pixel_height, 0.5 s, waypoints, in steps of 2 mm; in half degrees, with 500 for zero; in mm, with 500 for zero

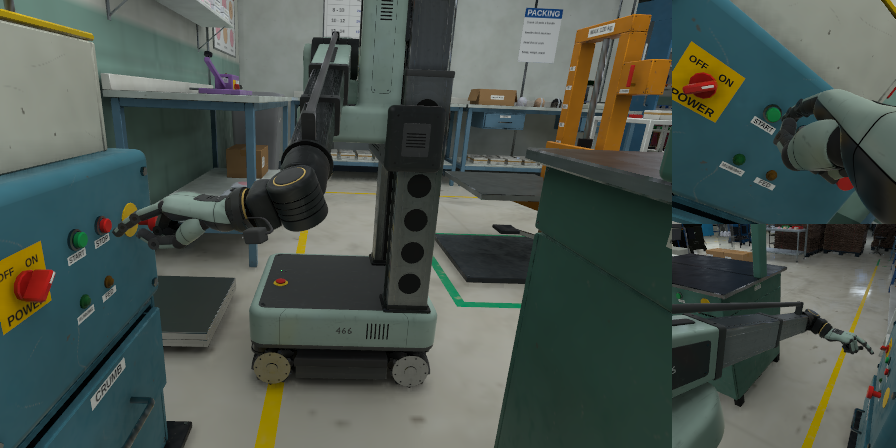R -255 232 570, -58 81 10, -80 -59 12, 0, tips 32 78 95, 29 110 122, 6 40 64, -10 38 59. Camera 851, 1 29 96, 100 -4 0

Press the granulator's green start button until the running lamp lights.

R137260305500502507500t500500500m500500500r500500500
